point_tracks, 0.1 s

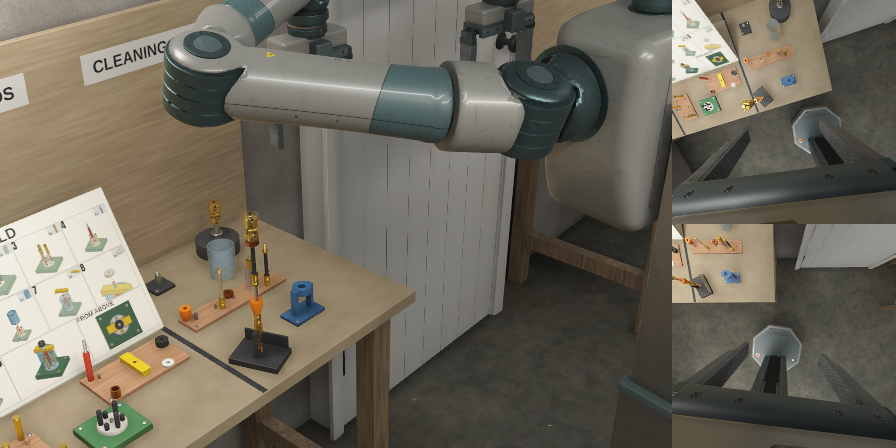R 285 -237 1605, 2 87 49, 78 -32 54, 128. L -42 -159 1490, 2 87 49, 78 -32 54, 128. Base. Camera 1032, -2 -87 -48
0: (497.5, 26.4, 1.547)
1: (464.3, 101.8, 1.565)
2: (520.4, 82.1, 1.645)
10: (307.3, 59.1, 1.432)
11: (344.1, 116.8, 1.530)
12: (273.9, 140.0, 1.450)
base: (0.000, 0.000, 0.000)

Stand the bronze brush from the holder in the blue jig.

0: (498.1, 26.0, 1.548)
1: (464.8, 101.3, 1.566)
2: (520.8, 81.8, 1.646)
10: (307.9, 58.5, 1.433)
11: (344.6, 116.3, 1.531)
12: (274.4, 139.4, 1.451)
base: (0.032, 0.011, -0.107)
